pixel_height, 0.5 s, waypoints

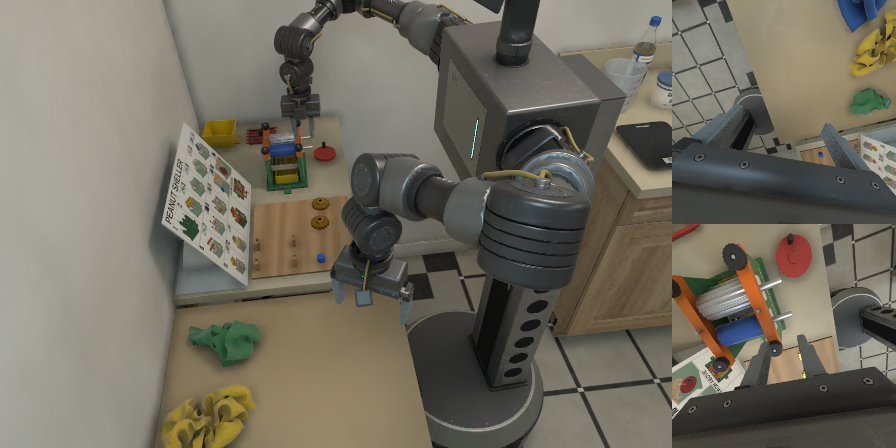R -146 885 1295, 0 100 0, 100 0 -1, 37. L 22 745 545, -1 100 0, -92 0 40, 110. Base. Camera 1059, -4 70 71, 100 6 0

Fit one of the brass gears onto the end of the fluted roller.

R309145170500399499500 L371306313 B500500500
